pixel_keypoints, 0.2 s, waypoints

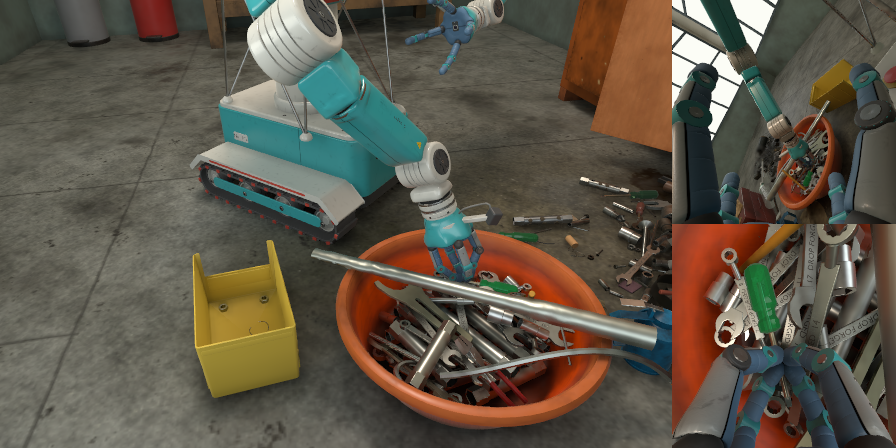R 226 89 821, 40 86 31, -90 43 -2, 4, tips 0 -9 122, 7 0 122, 0 8 122, -9 0 121. L 218 -403 999, -65 50 -57, -71 -14 69, 126, tips 0 73 123, 73 0 123, 0 -73 123, -73 0 123. Camera 646, -3 -83 -56

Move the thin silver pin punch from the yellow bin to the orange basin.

R604487501631571501622578501t500505497i490500494m500492495r506500496 L627198500
